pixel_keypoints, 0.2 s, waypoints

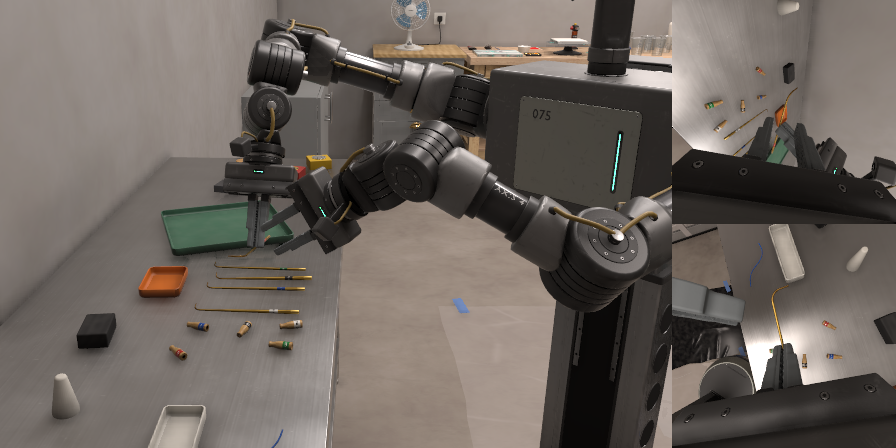R -128 26 1103, -7 99 -11, -99 -7 9, 2. L -88 18 1034, -75 40 52, -50 -86 -6, 30. Camera 606, 0 -94 -35

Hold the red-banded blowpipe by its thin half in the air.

R426412497425522497415521497 L498469502430498501447540501
